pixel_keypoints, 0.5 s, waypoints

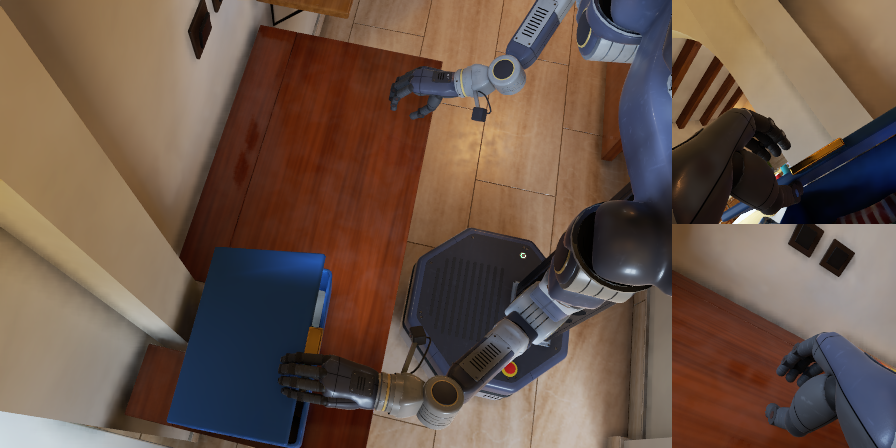R 156 -259 1337, -45 39 81, -87 -41 -28, 35, tips 15 22 124, 21 71 125, 4 72 125, -13 72 122, -28 74 109. L -64 238 982, -83 6 55, 53 41 75, 40, tips 15 -20 124, 21 -74 125, 4 -74 125, -12 -75 122, -28 -77 110. Base. Camera 1233, 2 -37 -93

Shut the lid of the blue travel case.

R598282500576335499558321501t500499500i500500500m500500500r500500500l500500500 L537699524483696517465684520t500499500m500499500r500500500l500500500 B500500500
